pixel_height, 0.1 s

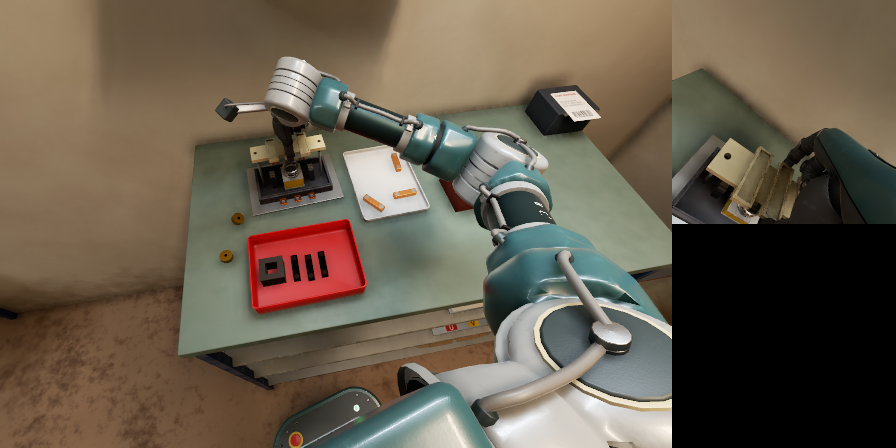R -105 475 502, -1 100 0, -25 0 97, 37, tips 15 12 124, 15 84 125, 7 45 63, -10 42 56, -22 42 51. Base. Head -24 57. Camera 604, 0 84 54, 100 0 0

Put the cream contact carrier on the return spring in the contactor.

R287147124500500500485t502529494i503471494m500500500r500499501l501499500 B500500500
